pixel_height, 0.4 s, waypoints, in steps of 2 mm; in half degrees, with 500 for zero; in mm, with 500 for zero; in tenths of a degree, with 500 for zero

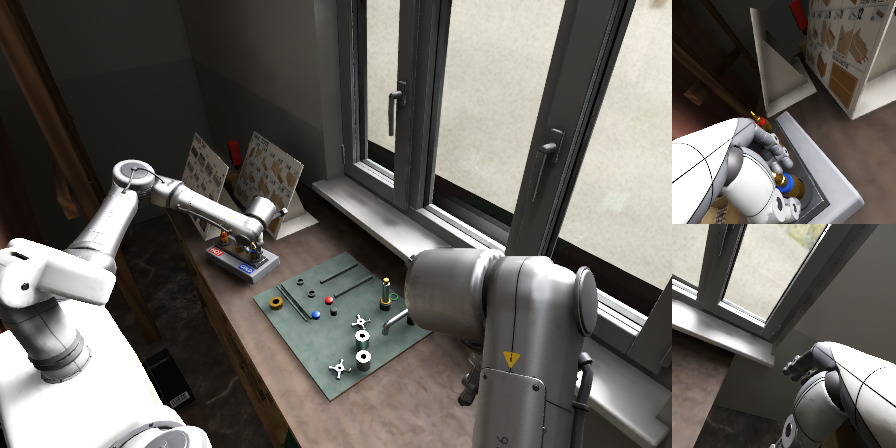R 194 466 307, 0 100 1, 96 0 27, 104, tips 9 -10 133, 25 112 135, 7 113 135, -11 113 131. L -319 825 1047, 0 100 1, 74 0 -68, 36, tips 14 -25 134, 26 -77 135, 7 -76 135, -11 -43 71. Base. Camera 1690, -3 57 82, 100 5 0

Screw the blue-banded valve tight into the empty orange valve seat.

R505376612500500500500 L253250432499502501490t501495500i500505500m500505500r500500499 B500500500
